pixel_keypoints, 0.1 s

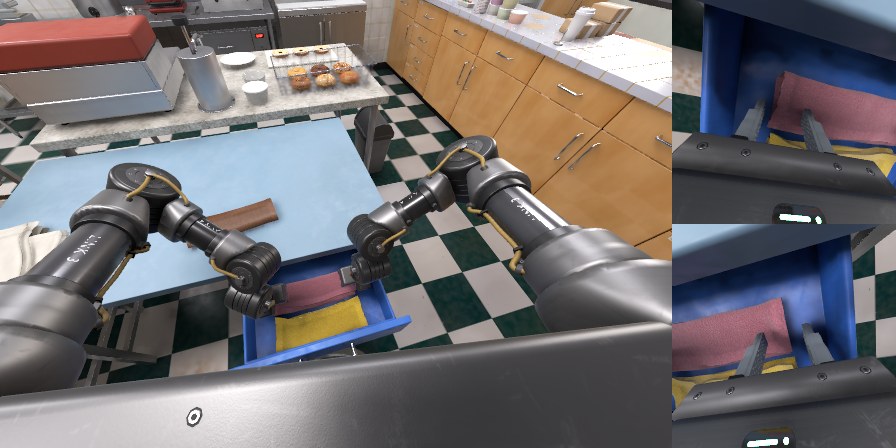R 54 169 703, -12 36 92, 96 -20 20, 50. L -184 223 664, -2 34 94, 97 -24 10, 50. Base. Head -6 54. Camera 1422, 0 -58 -81

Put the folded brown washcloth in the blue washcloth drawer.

R527560446507576454526569452 L422600442445600451424609452 B500500500 E500500
